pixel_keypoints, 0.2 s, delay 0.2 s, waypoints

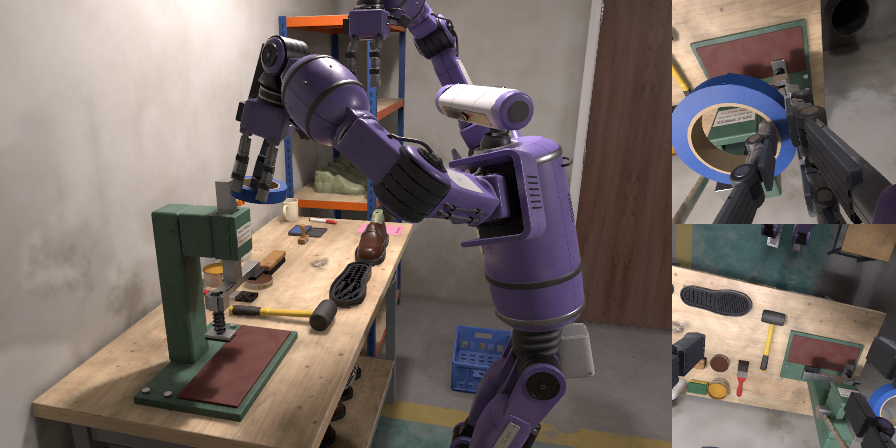R 80 -327 1256, 2 95 30, -27 29 -92, 128. L -161 -76 1035, -29 89 36, -24 30 -92, 14. Camera 718, -2 -95 -30

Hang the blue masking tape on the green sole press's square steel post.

R533212500539290503526295497 L410313513393402519397400506
